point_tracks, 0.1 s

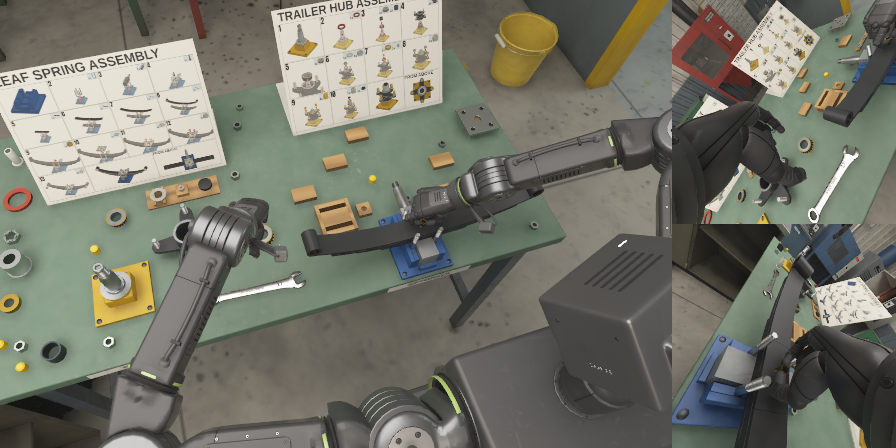R 183 -1 1033, -7 41 91, -100 -5 -5, 4, tips 15 27 90, 15 49 91, 5 38 54, -9 36 48, -18 35 44. L -134 20 847, -3 48 87, -14 86 -48, 38, tips 13 -5 104, 12 -74 105, 6 -37 62, -8 -34 55, -18 -33 50. Base. Camera 988, 3 -48 -88
0: (434.4, 196.9, 0.924)
1: (425.7, 223.0, 1.034)
2: (414.7, 222.5, 1.033)
3: (0.015, 0.027, 0.090)
4: (0.015, 0.049, 0.091)
5: (0.005, 0.038, 0.054)
6: (-0.009, 0.036, 0.048)
7: (-0.018, 0.035, 0.044)
10: (250.7, 198.2, 0.742)
11: (255.6, 248.9, 0.833)
12: (262.6, 220.1, 0.861)
13: (0.013, -0.005, 0.104)
14: (0.012, -0.074, 0.105)
15: (0.006, -0.037, 0.062)
16: (-0.008, -0.034, 0.055)
17: (-0.018, -0.033, 0.050)
base: (0.000, 0.000, 0.000)

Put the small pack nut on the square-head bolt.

0: (435.0, 197.2, 0.925)
1: (425.0, 223.4, 1.034)
2: (415.7, 223.0, 1.033)
3: (0.015, 0.031, 0.089)
4: (0.016, 0.045, 0.089)
7: (-0.018, 0.035, 0.043)
10: (250.8, 198.2, 0.742)
11: (255.6, 248.8, 0.833)
12: (262.6, 220.2, 0.861)
13: (0.013, -0.004, 0.104)
14: (0.013, -0.075, 0.105)
15: (0.006, -0.036, 0.061)
16: (-0.008, -0.034, 0.054)
